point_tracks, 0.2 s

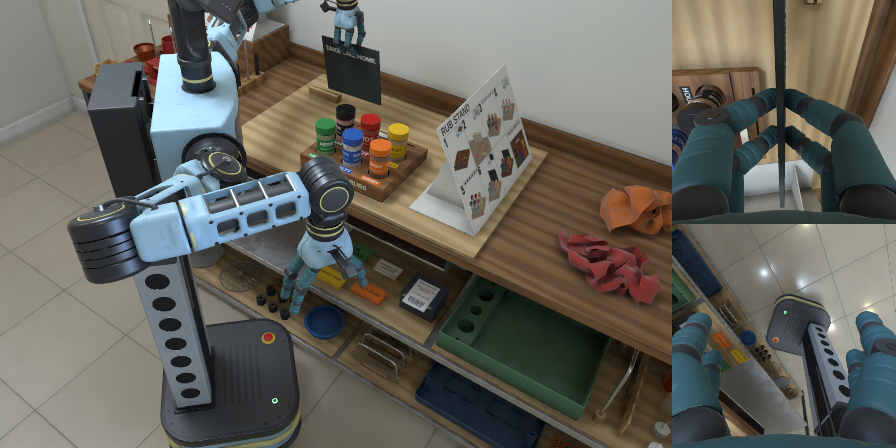R -20 108 941, -2 74 67, -88 31 -36, 112, tips 19 -66 131, 19 66 131, -19 66 131, -19 -66 131. L 43 -518 1609, 9 66 75, 57 -65 50, 0, tips 18 5 130, 19 -9 131, -19 -9 131, -19 5 130. Base. Camera 966, 2 -74 -67
0: (324.1, 235.0, 0.860)
1: (356.5, 272.4, 0.965)
2: (288.8, 298.9, 0.917)
3: (0.019, -0.066, 0.131)
4: (0.019, 0.066, 0.131)
5: (-0.019, 0.066, 0.131)
6: (-0.019, -0.066, 0.131)
10: (346.7, 9.1, 1.519)
11: (351.4, 46.0, 1.614)
12: (347.7, 49.3, 1.604)
13: (0.018, 0.005, 0.130)
14: (0.019, -0.009, 0.131)
15: (-0.019, -0.009, 0.131)
16: (-0.019, 0.005, 0.130)
base: (0.000, 0.000, 0.000)

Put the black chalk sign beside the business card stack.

0: (324.0, 235.2, 0.860)
1: (356.5, 272.4, 0.965)
2: (288.9, 299.0, 0.917)
10: (356.4, 19.4, 1.468)
11: (362.5, 56.0, 1.565)
12: (358.7, 59.7, 1.555)
13: (0.018, -0.023, 0.111)
14: (0.019, 0.031, 0.098)
15: (-0.019, 0.031, 0.098)
16: (-0.019, -0.031, 0.100)
